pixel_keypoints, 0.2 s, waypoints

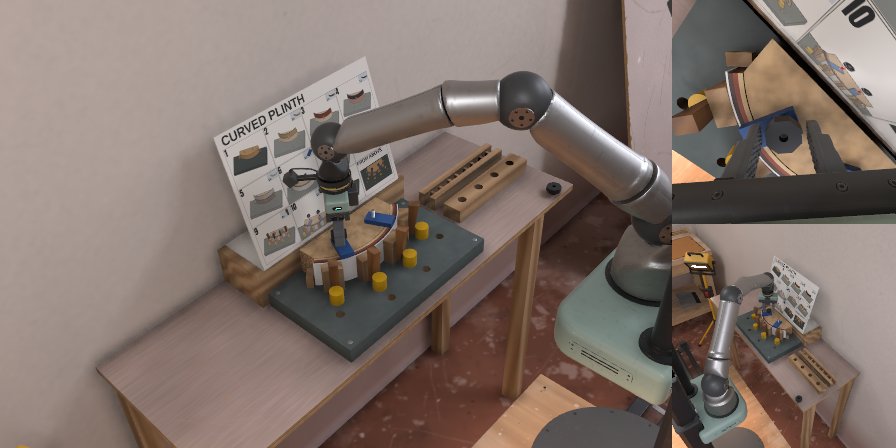R 6 18 1543, 7 78 62, -7 -62 78, 43. Base. Camera 1958, -7 -78 -63

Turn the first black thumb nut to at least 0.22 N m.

R498442500503526500501498500 B500500500
